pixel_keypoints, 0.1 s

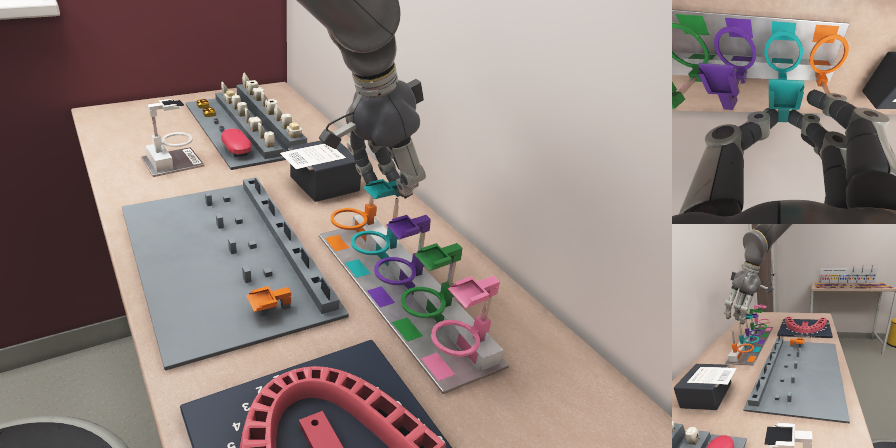R 100 -72 894, 24 68 69, -45 -55 70, 9, tips 0 -19 176, 30 38 178, 0 14 179, -30 38 178. Base. Camera 1463, 4 -83 -56

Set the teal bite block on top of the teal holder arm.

R547345502564439507557430499t500505498i500500500m500490496r500500500 B500500500
